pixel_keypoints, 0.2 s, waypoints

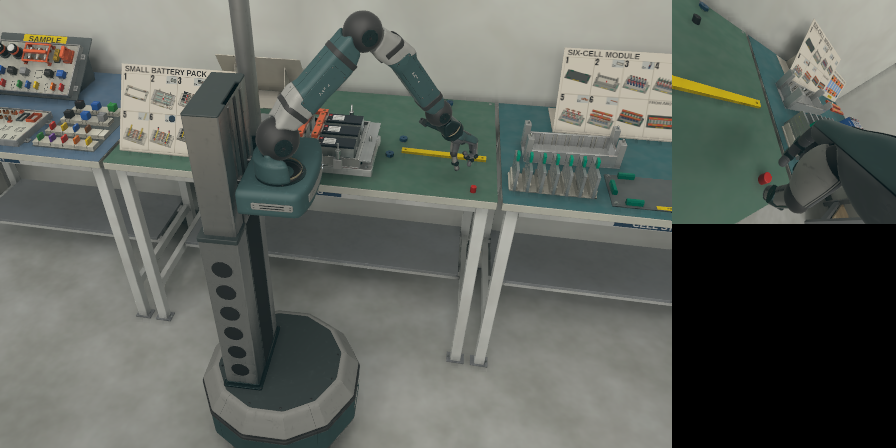R 396 -185 1831, 6 83 56, 89 -30 35, 18, tips 15 24 124, 15 70 125, 7 44 74. Base. Camera 1947, -1 -78 -63

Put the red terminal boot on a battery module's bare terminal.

R633369502624425500637419502t500500500i500500500m499499499 B500500500
